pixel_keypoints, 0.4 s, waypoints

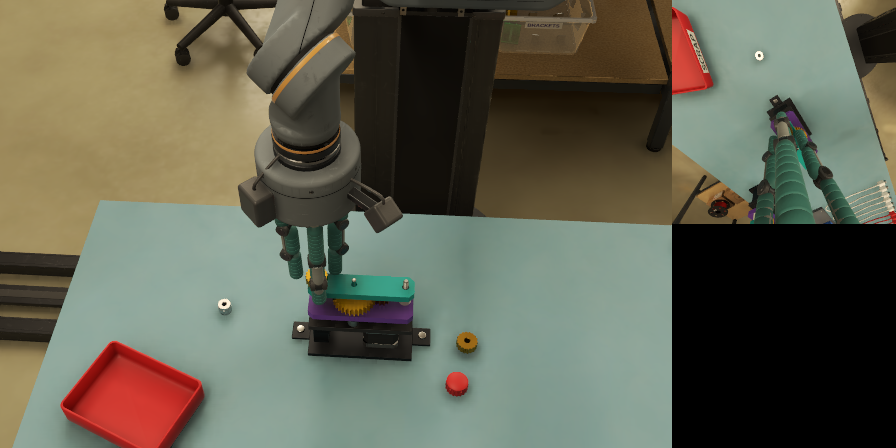R -22 56 926, 3 65 76, -11 -76 65, 35. Base. Camera 857, -2 -65 -76

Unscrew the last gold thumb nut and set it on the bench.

R475467501463595507497552495
